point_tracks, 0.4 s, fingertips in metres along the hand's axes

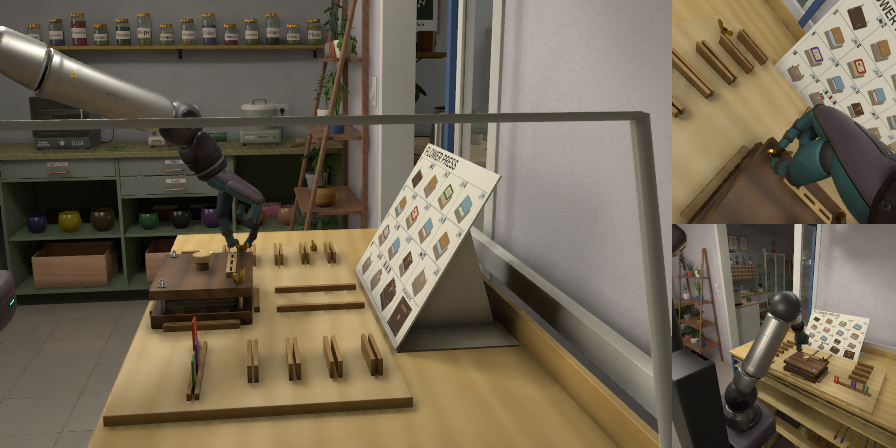R -177 30 1284, -6 99 16, 94 0 33, 6, tips 15 33 124, 16 63 125, 7 45 62, -10 43 56, -22 41 51. Base. Camera 427, -1 -97 -23
0: (241.1, 174.3, 1.265)
1: (231.5, 239.5, 1.279)
2: (245.7, 239.4, 1.288)
3 thumb: (0.015, 0.033, 0.124)
4 index: (0.016, 0.063, 0.125)
5 middle: (0.007, 0.045, 0.062)
6 ring: (-0.010, 0.043, 0.056)
7 little: (-0.022, 0.041, 0.051)
base: (0.000, 0.000, 0.000)

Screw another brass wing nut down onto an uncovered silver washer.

0: (247.0, 171.9, 1.247)
1: (217.1, 233.7, 1.253)
2: (245.6, 239.0, 1.272)
3 thumb: (0.015, 0.014, 0.124)
4 index: (0.015, 0.080, 0.125)
5 middle: (0.007, 0.044, 0.072)
6 ring: (-0.010, 0.040, 0.063)
7 little: (-0.021, 0.040, 0.057)
